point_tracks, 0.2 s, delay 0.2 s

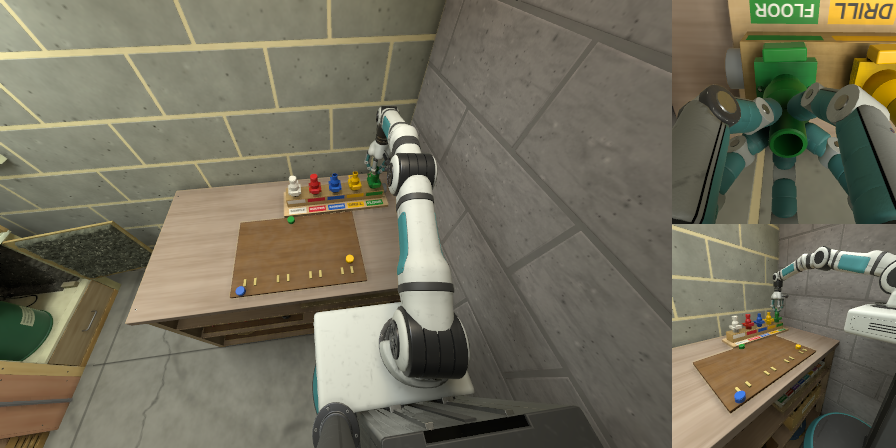R 187 -251 1035, -1 58 81, -70 -58 41, 18, tips 0 -16 145, 18 -7 146, 11 15 146, -9 13 146, -14 -5 146. Base. Head -7 54. Camera 876, 0 -58 -81
0: (380.2, 146.3, 0.937)
1: (378.7, 170.7, 1.027)
2: (372.4, 166.7, 1.042)
3: (0.000, -0.016, 0.145)
4: (0.018, -0.007, 0.146)
5: (0.011, 0.015, 0.146)
6: (-0.009, 0.013, 0.146)
7: (-0.014, -0.005, 0.146)
base: (0.000, 0.000, 0.000)
head: (-0.120, 0.948)

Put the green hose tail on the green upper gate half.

0: (379.5, 150.1, 0.952)
1: (377.0, 173.0, 1.045)
2: (373.1, 170.6, 1.054)
3: (0.000, 0.001, 0.134)
4: (-0.009, 0.005, 0.126)
5: (-0.003, -0.010, 0.126)
6: (0.009, -0.007, 0.128)
7: (0.011, 0.002, 0.128)
